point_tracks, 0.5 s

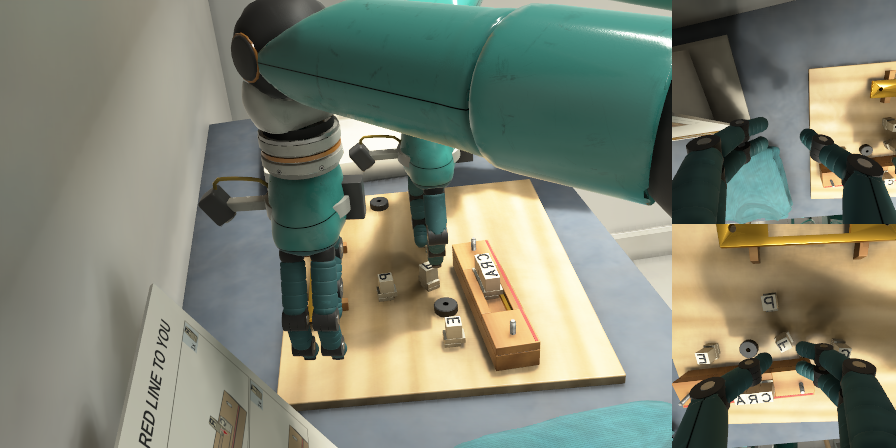R 110 22 835, 11 85 51, -2 -51 86, 24, tips 0 -21 146, 12 20 147, -12 20 147. L -8 83 612, 11 87 48, 14 -49 86, 33, tips 0 26 146, 12 -25 147, -12 -24 146. Base. Camera 526, -11 -85 -51
0: (427.2, 146.3, 0.774)
1: (434.7, 253.0, 0.816)
2: (429.6, 232.3, 0.854)
3: (0.000, -0.021, 0.146)
4: (0.012, 0.020, 0.147)
5: (-0.012, 0.020, 0.147)
10: (307.2, 194.0, 0.554)
11: (330.5, 303.8, 0.635)
12: (321.1, 342.6, 0.589)
13: (0.000, 0.026, 0.146)
14: (0.012, -0.025, 0.147)
15: (-0.012, -0.024, 0.146)
base: (0.000, 0.000, 0.000)

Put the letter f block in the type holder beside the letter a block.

0: (426.5, 168.6, 0.785)
1: (433.9, 272.7, 0.827)
2: (429.2, 251.6, 0.865)
3: (0.000, -0.022, 0.146)
4: (0.012, 0.021, 0.147)
5: (-0.012, 0.019, 0.147)
10: (307.0, 194.1, 0.554)
11: (330.3, 304.0, 0.634)
12: (321.0, 342.6, 0.589)
